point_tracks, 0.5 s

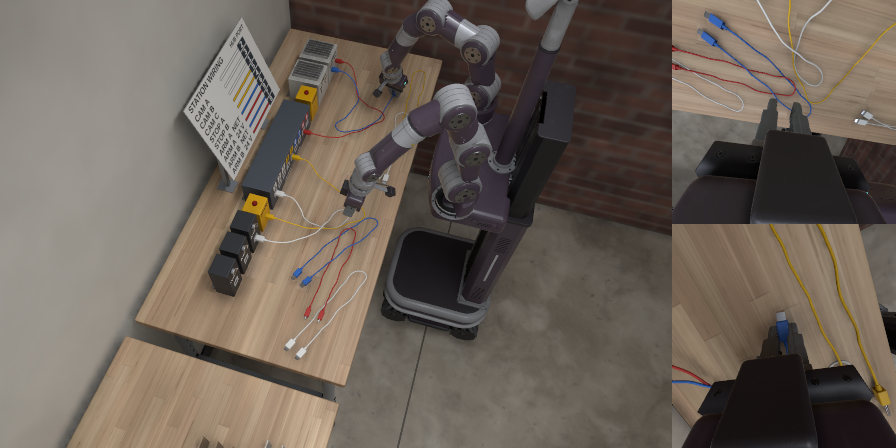R 227 -505 2108, 18 23 96, 85 45 -27, 15. L 41 -46 1641, -21 47 86, 28 -81 51, 21. Base. Camera 1551, 0 -53 -85
0: (391.9, 75.7, 1.993)
1: (390.4, 89.2, 2.113)
2: (398.4, 92.7, 2.103)
10: (358.4, 186.6, 1.538)
11: (350.5, 202.2, 1.651)
12: (346.8, 213.1, 1.630)
base: (0.000, 0.000, 0.000)

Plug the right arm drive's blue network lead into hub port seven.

0: (388.3, 69.9, 1.931)
1: (386.1, 84.6, 2.050)
2: (391.3, 85.8, 2.047)
10: (358.7, 186.7, 1.537)
11: (350.7, 202.3, 1.651)
12: (347.0, 213.2, 1.630)
